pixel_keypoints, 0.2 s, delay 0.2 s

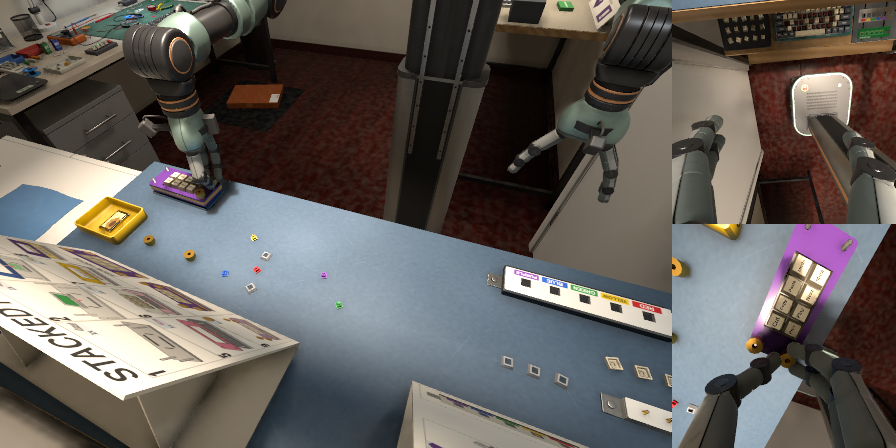R -246 -89 658, 3 67 75, -8 -74 67, 6, tips 0 -11 145, 12 11 146, -12 12 146. L 402 -83 605, 3 66 75, -87 -35 34, 126, tips 0 75 145, 12 -74 147, -12 -74 147. Base. Camera 471, -3 -67 -75

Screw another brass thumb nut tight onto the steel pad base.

R354350500373440495377422505t500494500i500506500m500506500 L757341500 B500500500
